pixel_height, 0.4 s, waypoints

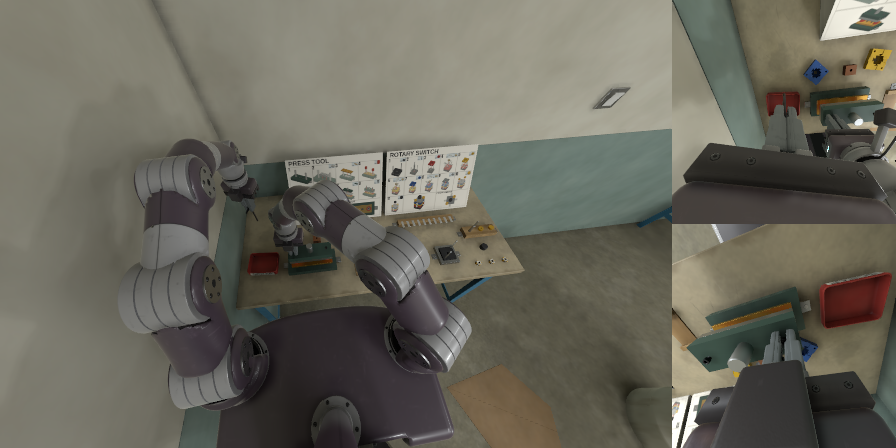R -160 758 398, 0 100 -1, -100 0 -2, 9. L -299 609 493, 0 100 1, 98 1 -17, 4. Camera 887, 0 82 57, 100 0 0

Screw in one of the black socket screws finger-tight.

R293250128500604499491 L249205278500500500496
